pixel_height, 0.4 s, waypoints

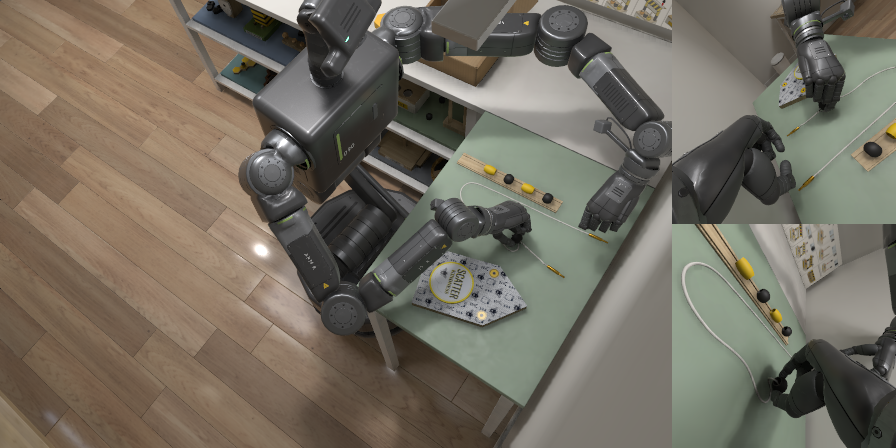R 218 1252 559, 39 88 -27, 71 -11 69, 12, tips 15 27 124, 15 62 126, 7 45 63, -10 42 56, -22 42 51. L 369 1176 553, 0 100 0, 71 0 71, 5, tips 17 -32 107, 18 -62 108, 6 -43 74, -10 -41 66, -21 -39 59. Base. Camera 1283, -14 89 44, 99 16 0

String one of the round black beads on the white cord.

R478209021479499495488t500509498i501492497m500500500r500500500l501499500 L593218107499500499501t500500500i500500500m500500500r500500500l500500500 B500500500
